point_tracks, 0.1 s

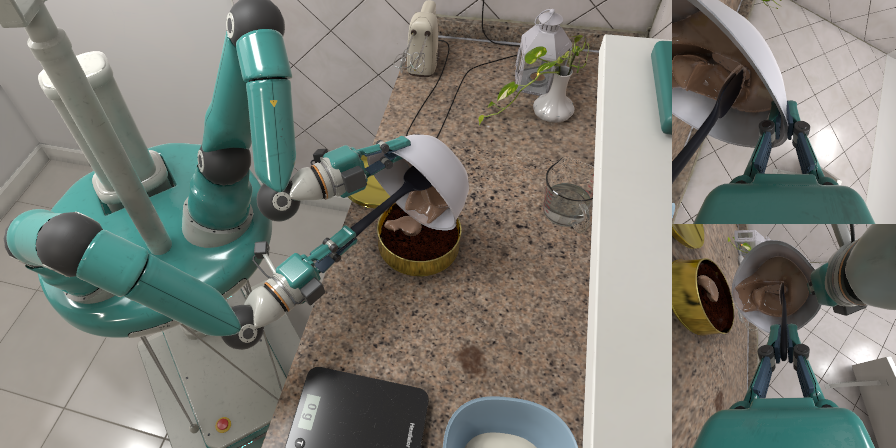R 18 25 1002, 74 -62 27, -17 -56 -81, 7. L 113 -133 999, 90 -40 19, -24 -80 -55, 6. Camera 989, -9 -62 -78
0: (292.9, 281.6, 0.969)
1: (346.3, 241.3, 1.012)
2: (343.9, 233.1, 0.991)
10: (338.4, 172.9, 0.976)
11: (398.8, 140.0, 0.992)
12: (401.5, 153.1, 1.006)

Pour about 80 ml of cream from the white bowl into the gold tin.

0: (293.9, 279.5, 0.968)
1: (347.2, 241.7, 1.017)
2: (346.2, 234.9, 1.001)
10: (337.6, 172.9, 0.975)
11: (398.4, 141.4, 0.992)
12: (400.5, 151.5, 1.003)
